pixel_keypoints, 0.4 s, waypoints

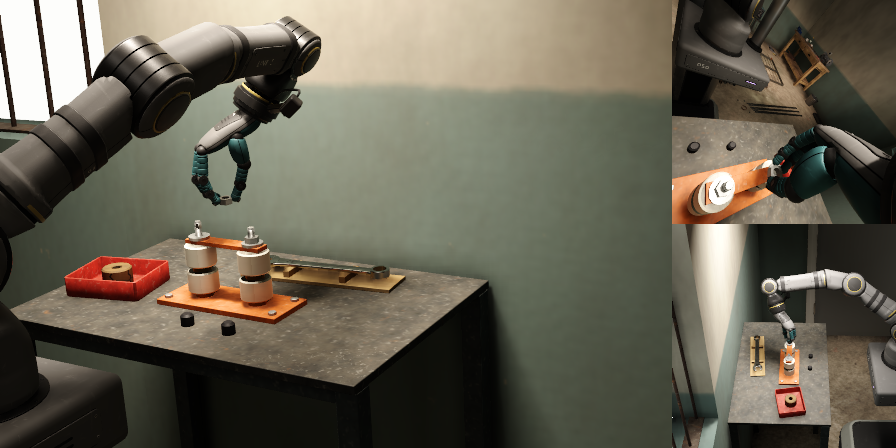R -149 -39 1448, 7 95 29, -99 10 -7, 13, tips 12 26 104, 20 52 105, 5 52 105. Base. Camera 1319, -6 -96 -28

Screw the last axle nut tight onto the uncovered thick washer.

R352347520367473522354478516t501506499i500498498m500498499
